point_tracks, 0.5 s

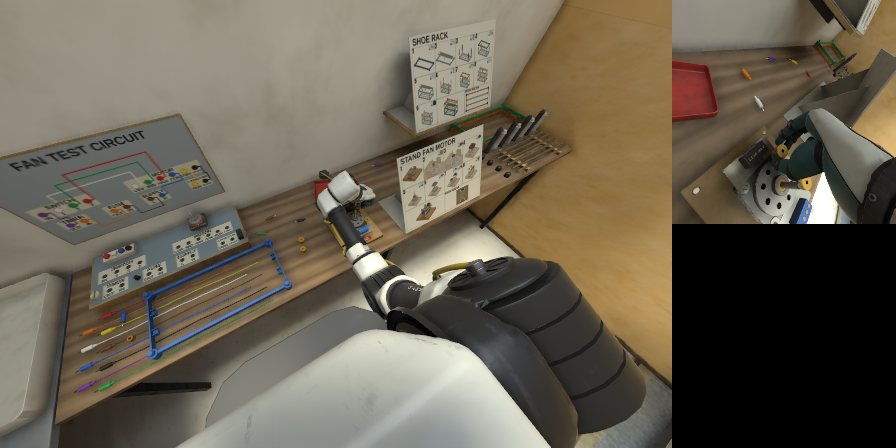R 82 -66 853, 0 58 81, 65 -61 44, 16, tips 16 31 125, 24 62 126, 6 63 126, -10 40 66, -21 39 60. Base. Head -29 55. Camera 1553, 0 -57 -82
0: (359.3, 182.8, 0.756)
1: (353.5, 208.6, 0.845)
2: (359.4, 203.0, 0.861)
3: (0.016, 0.031, 0.125)
4: (0.024, 0.062, 0.126)
5: (0.006, 0.063, 0.126)
6: (-0.010, 0.040, 0.066)
7: (-0.021, 0.039, 0.060)
base: (0.000, 0.000, 0.000)
head: (-0.507, 0.958)

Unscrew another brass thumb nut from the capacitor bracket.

0: (359.7, 182.8, 0.754)
1: (357.8, 207.6, 0.847)
2: (355.9, 203.7, 0.858)
3: (0.016, 0.039, 0.122)
4: (0.023, 0.058, 0.124)
5: (0.006, 0.057, 0.123)
6: (-0.010, 0.040, 0.061)
7: (-0.020, 0.039, 0.056)
